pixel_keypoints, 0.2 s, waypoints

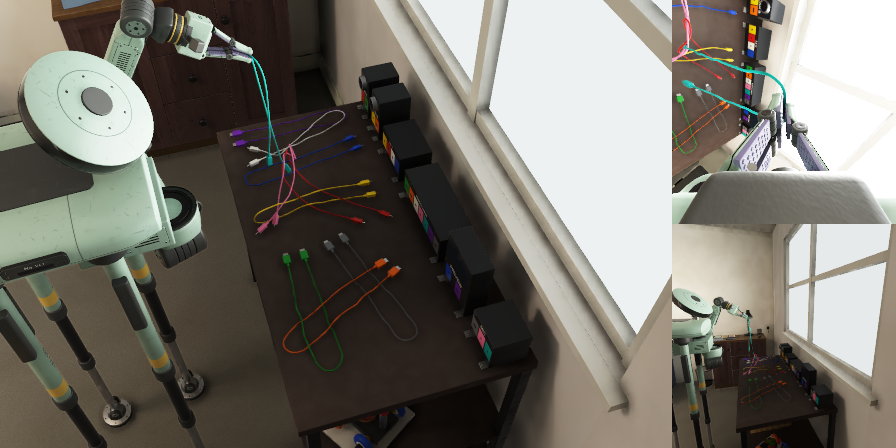R -209 -389 1617, 85 20 48, 41 -82 -40, 2. Base. Camera 1483, -3 -64 -77

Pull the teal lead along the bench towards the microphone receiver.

R355209491406233486407224488 B500500500
